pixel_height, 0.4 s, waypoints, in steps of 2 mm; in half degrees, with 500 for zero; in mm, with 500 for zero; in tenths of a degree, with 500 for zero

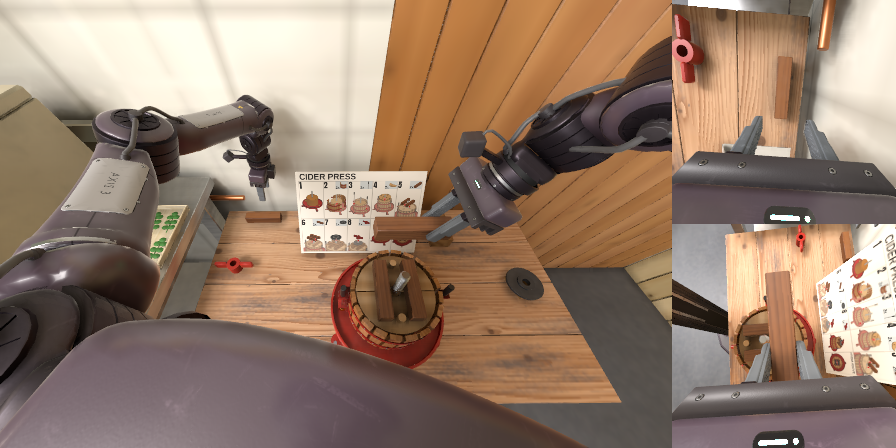R 175 335 233, -47 88 0, 0 0 100, 31. L -255 580 557, -14 99 0, 1 0 100, 56. Base. Camera 1467, 0 81 58, 100 0 0

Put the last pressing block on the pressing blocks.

R418247525500500500469 L269205402 B500500500
